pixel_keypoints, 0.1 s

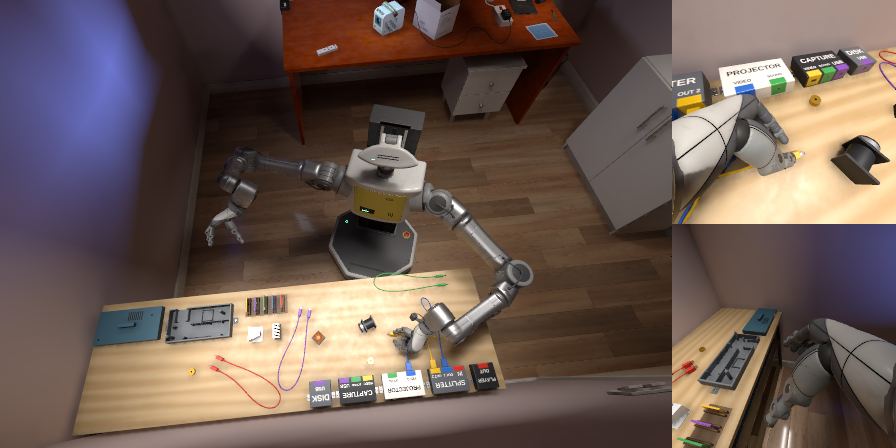R -429 70 1204, 3 88 47, -100 1 4, 104, tips 9 -10 133, 25 112 135, 6 113 135, -11 113 131. L 239 453 1229, -53 12 84, 3 -99 16, 7, tips 16 -34 134, 16 -68 135, 7 -47 80, -11 -43 71. Base. Camera 1335, -3 -45 -89

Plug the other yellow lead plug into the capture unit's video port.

R384484500i500500500m500500500r500500500 L581672507558657507558671505t500501500i500500500m500500500r500500500 B500500500
